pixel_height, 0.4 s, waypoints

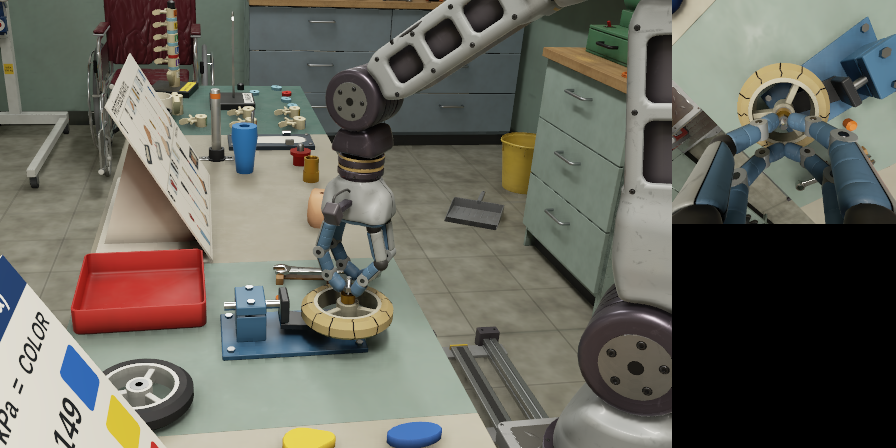R 44 463 893, 0 100 0, -91 0 41, 8, tips 19 -12 146, 18 12 146, -18 6 143, -18 -5 143. Camera 551, 2 39 92, 100 -4 0

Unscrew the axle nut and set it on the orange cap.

R340277089500386500492t500514494i500483492m500490495r500511495
